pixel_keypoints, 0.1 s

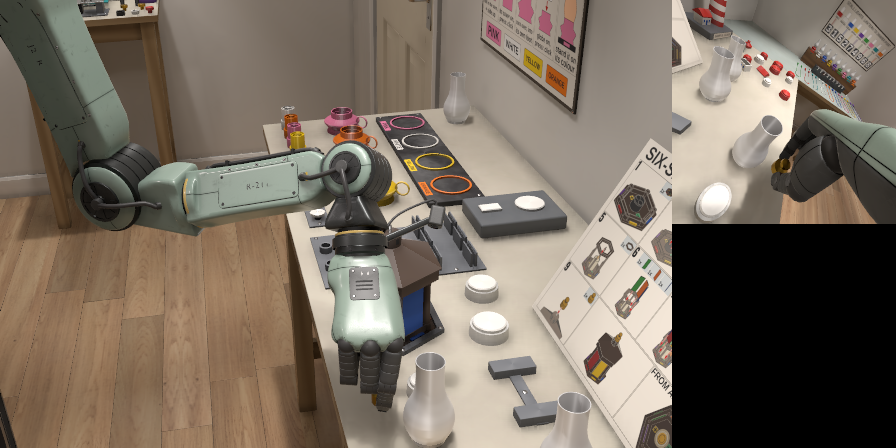R 55 199 978, 4 88 47, 1 47 -88, 8, tips 20 37 148, 21 77 149, 8 52 82, -13 49 73. Base. Camera 1556, -3 -88 -47

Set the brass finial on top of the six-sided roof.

R542584491542702487544718495t501509498i501490498m500500497r500501498
